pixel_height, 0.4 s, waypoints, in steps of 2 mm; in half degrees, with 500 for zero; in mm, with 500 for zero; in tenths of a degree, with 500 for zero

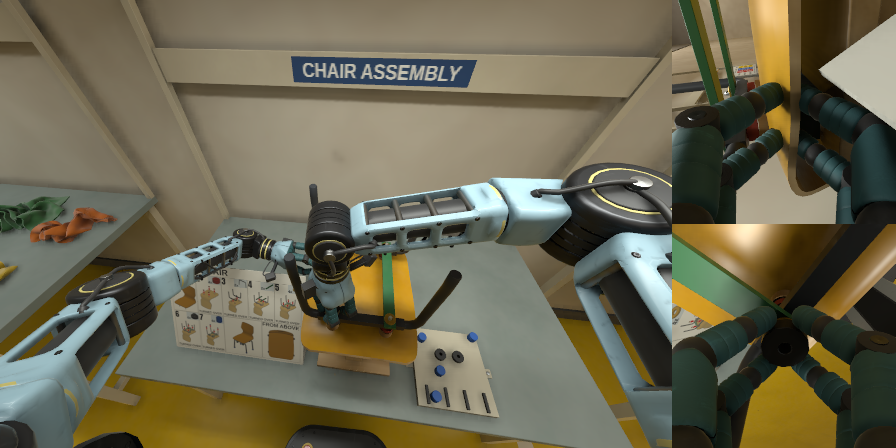R -8 443 211, 0 100 -1, 50 -1 -87, 9, tips 18 -12 131, 19 13 131, -19 12 132, -19 -12 131. L -48 523 380, 97 17 -19, -15 98 11, 1, tips 18 10 130, 19 -7 130, -19 -7 131, -19 11 130. Base. Camera 1502, 0 70 72, 100 0 0

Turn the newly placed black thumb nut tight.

R331307529500562500491t500510496i500486494m500485493r500514494 L318262489500500501499t500474483i501531480m501534476r501459462 B500500500
